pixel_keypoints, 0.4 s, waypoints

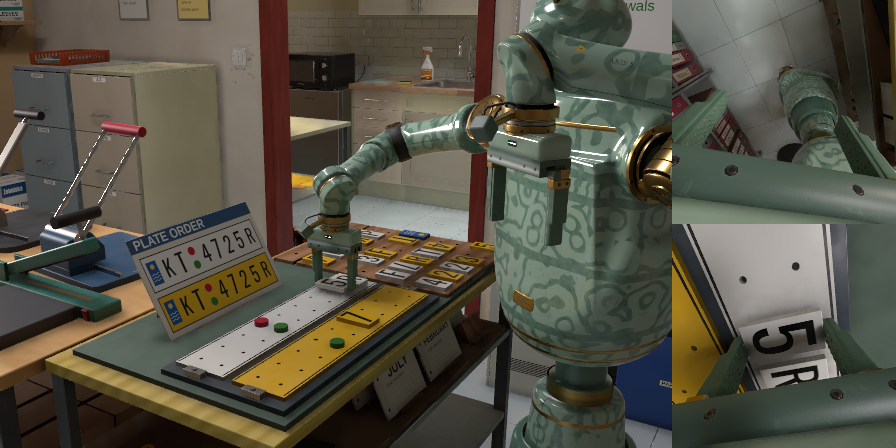R -2 124 1616, 1 96 27, -84 -14 53, 75. L 243 -1 965, 1 96 28, -39 -26 89, 110. Base. Camera 629, -1 -96 -28

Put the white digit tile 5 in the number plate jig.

R497510501514594503482583500 L691360500 B500500500
